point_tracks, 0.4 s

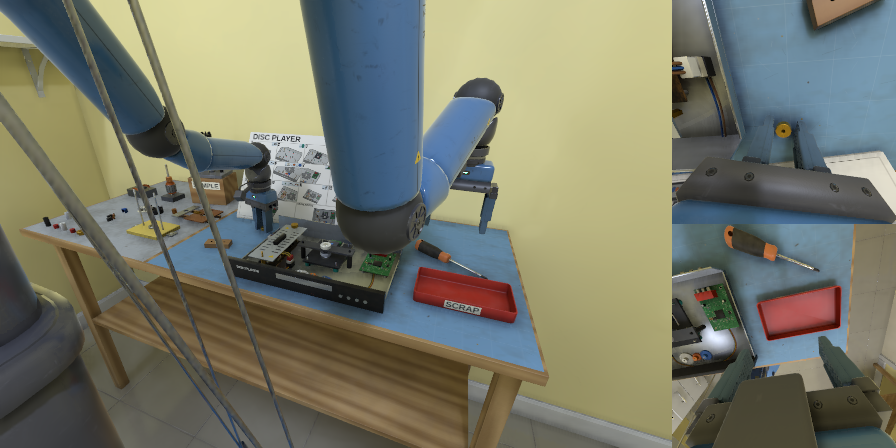R 237 -5 614, -1 90 43, 93 16 -32, 94. L -227 8 964, -1 90 43, -81 -25 52, 30. Base. Camera 436, 1 -90 -43
0: (464.7, 161.4, 0.563)
1: (424.1, 216.3, 0.632)
2: (484.3, 225.3, 0.596)
10: (259.0, 189.3, 0.913)
11: (257.4, 223.6, 0.977)
12: (268.3, 227.7, 0.951)
base: (0.000, 0.000, 0.000)

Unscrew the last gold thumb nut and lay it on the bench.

10: (259.5, 183.1, 0.908)
11: (258.2, 217.7, 0.974)
12: (268.3, 222.1, 0.945)
